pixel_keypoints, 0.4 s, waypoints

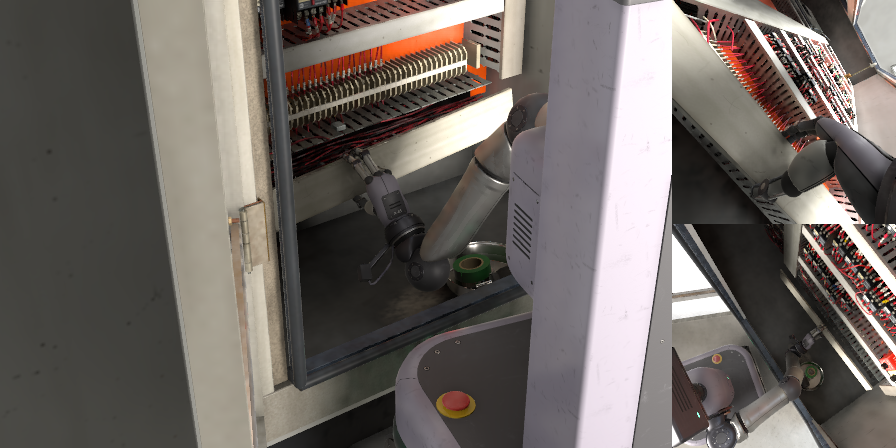R 31 -76 1642, -49 -39 78, -14 -85 -51, 68, tips 13 -2 105, 20 79 105, 5 79 105, -9 37 47. Camera 1066, -4 -86 -51

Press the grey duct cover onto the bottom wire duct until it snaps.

R547461515510447511505390515t501529499i499486501m500487499r500500500
